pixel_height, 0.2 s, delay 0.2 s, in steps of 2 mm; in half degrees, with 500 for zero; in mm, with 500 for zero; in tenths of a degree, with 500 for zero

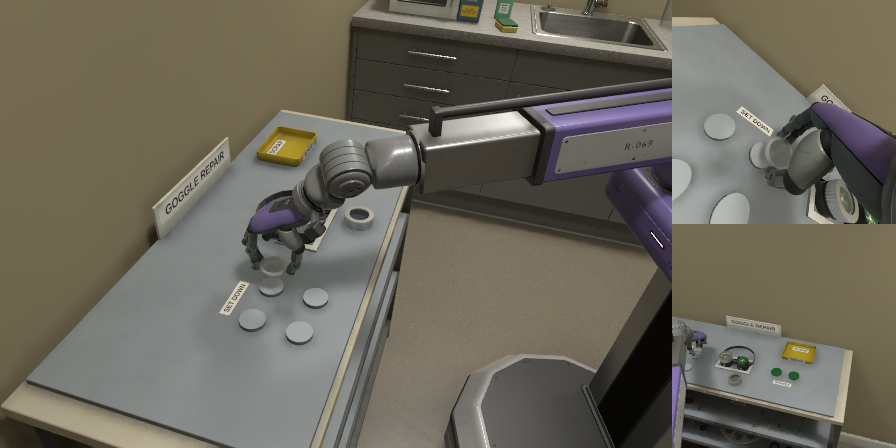R -78 566 635, 0 100 0, -96 0 29, 44, tips 15 16 122, 24 74 123, 6 75 123, -8 29 70, -17 31 61. Base. Camera 1467, 3 60 80, 100 -5 0

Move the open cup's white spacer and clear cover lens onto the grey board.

R269280435500500500485t500506499i500497499m500497498r500500499l501500501 B500500500
